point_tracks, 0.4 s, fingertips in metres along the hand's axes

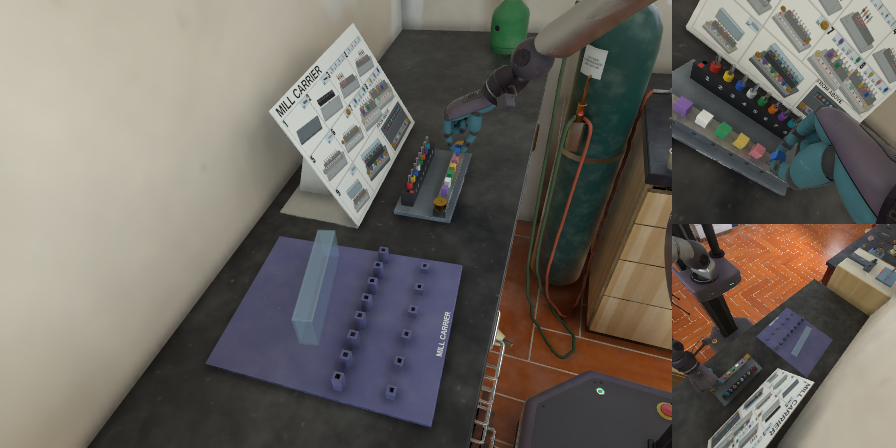R 275 -174 1031, 9 71 70, -92 -21 33, 0, tips 17 37 125, 17 58 126, 7 45 63, -10 43 56, -22 42 51. Base. Camera 673, -13 -72 -68
0: (463.4, 96.9, 0.947)
1: (462.4, 145.9, 1.027)
2: (453.4, 144.5, 1.034)
3 thumb: (0.017, 0.037, 0.125)
4 index: (0.017, 0.058, 0.126)
5 middle: (0.007, 0.045, 0.063)
6 ring: (-0.010, 0.043, 0.056)
7 little: (-0.022, 0.042, 0.051)
base: (0.000, 0.000, 0.000)

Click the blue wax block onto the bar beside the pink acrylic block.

0: (463.7, 98.7, 0.950)
1: (462.5, 147.4, 1.031)
2: (453.5, 146.1, 1.037)
3 thumb: (0.019, 0.054, 0.119)
4 index: (0.019, 0.043, 0.120)
6 ring: (-0.011, 0.042, 0.056)
7 little: (-0.021, 0.041, 0.051)
